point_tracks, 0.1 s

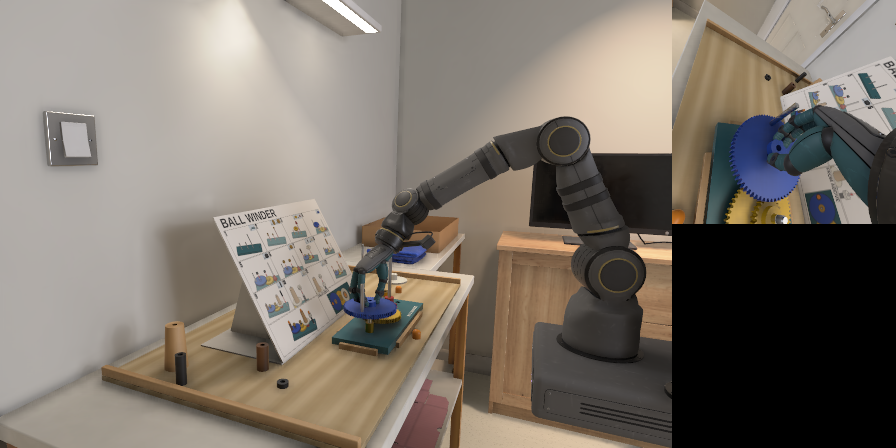R 71 158 914, 1 99 13, -90 6 -43, 16, tips 13 25 104, 21 53 105, 6 54 104. Base. Camera 391, 1 -99 -15
0: (369.5, 241.9, 0.899)
1: (376.7, 297.7, 0.922)
2: (361.8, 300.0, 0.907)
3: (0.013, 0.025, 0.104)
4: (0.021, 0.053, 0.105)
5: (0.006, 0.054, 0.104)
base: (0.000, 0.000, 0.000)

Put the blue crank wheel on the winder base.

0: (368.9, 251.5, 0.903)
1: (373.2, 307.5, 0.922)
2: (364.6, 308.8, 0.913)
3: (0.016, 0.044, 0.097)
4: (0.018, 0.044, 0.102)
5: (0.005, 0.046, 0.101)
